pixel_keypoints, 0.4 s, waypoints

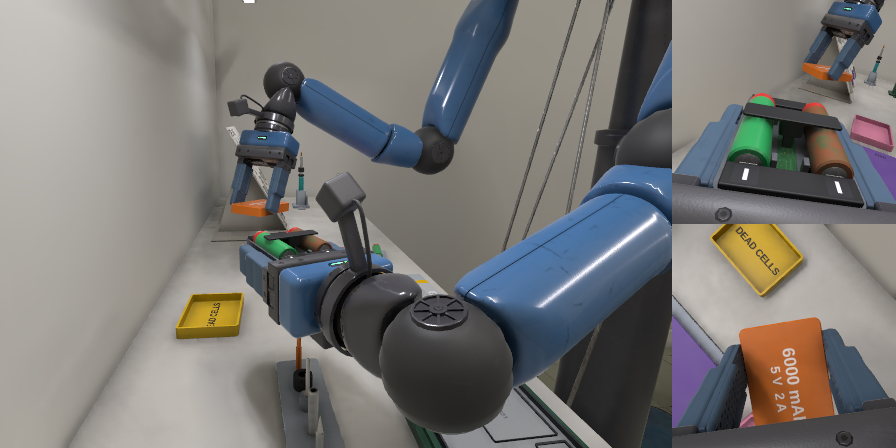R -138 -37 687, -21 96 -17, -92 -13 37, 59. L -56 33 419, -53 -22 82, 85 -10 52, 63. Base. Camera 277, 3 -97 -24

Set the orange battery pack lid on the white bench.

R438421632430512646409502658 L509609500476539493413553507 B500500500
